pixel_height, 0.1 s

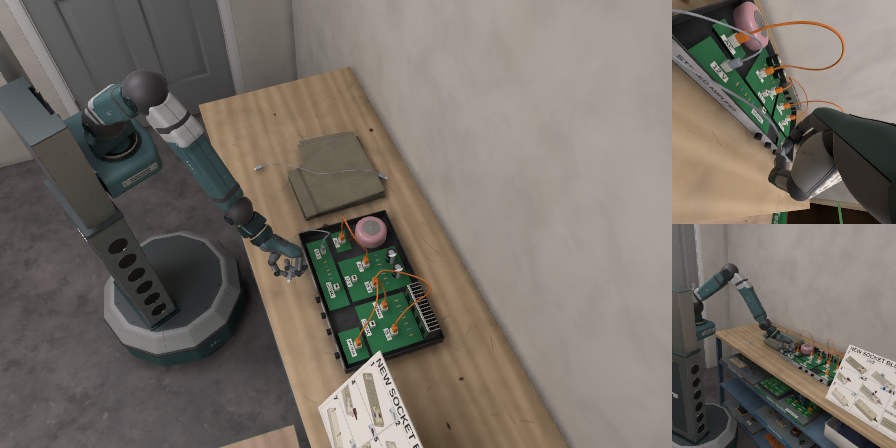R -123 1307 688, 5 84 -54, 100 -9 -4, 2, tips 19 34 107, 18 56 108, 6 45 62. Base. Camera 1410, 0 83 55, 100 0 0

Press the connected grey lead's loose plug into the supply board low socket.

R294274119517514495498t500506496i502491495m500500500 B500500500
